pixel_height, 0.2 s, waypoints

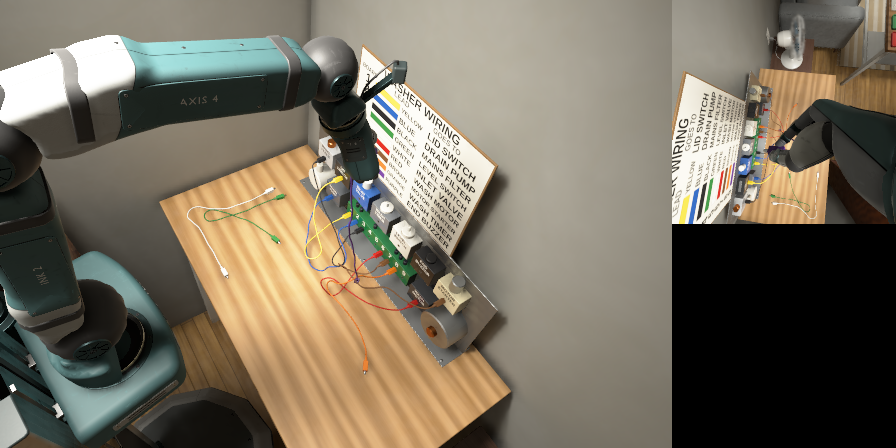R 95 536 548, 23 64 73, 18 71 -68, 0, tips 15 35 124, 16 55 126, 7 44 63. Base. Camera 1134, 6 80 59, 100 -7 0

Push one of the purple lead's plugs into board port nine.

R371149609500500500499t504525490i505475488m500500500 B500500500
